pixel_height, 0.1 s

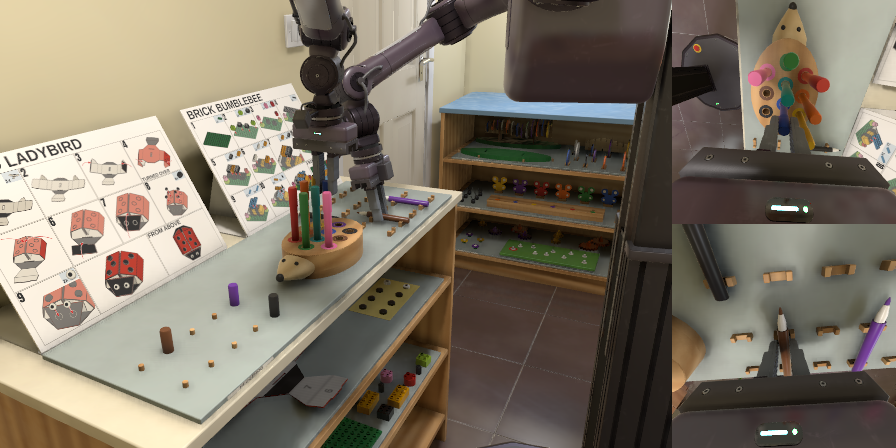R 83 441 1178, 19 97 -11, 49 0 87, 16. L -28 324 1018, -1 100 1, -87 -1 48, 15. Base. Camera 468, -1 36 93, 100 3 0

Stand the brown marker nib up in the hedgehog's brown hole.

R379213027500500500484 L326193132499500500485 B500500500
